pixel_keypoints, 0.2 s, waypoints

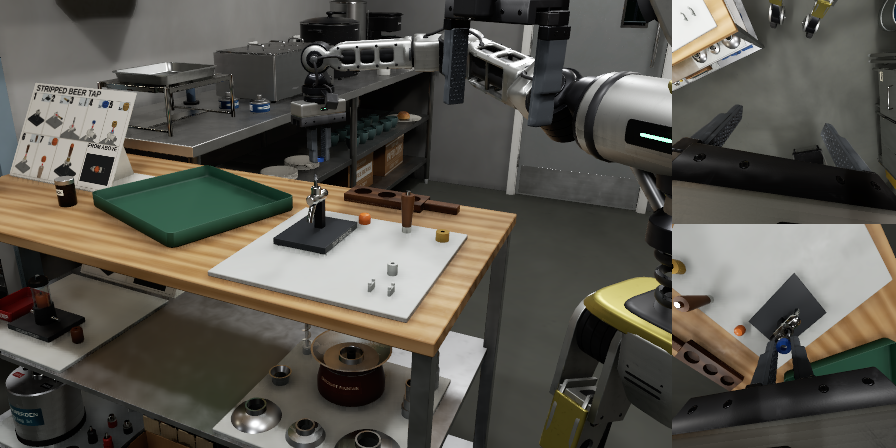R -36 -149 1324, 1 93 37, -84 21 -51, 19. L 151 -118 580, 0 93 37, 47 33 -82, 110. Base. Camera 1406, 0 -93 -37

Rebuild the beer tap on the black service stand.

R478320504482401501475403508 L669126500 B500500500
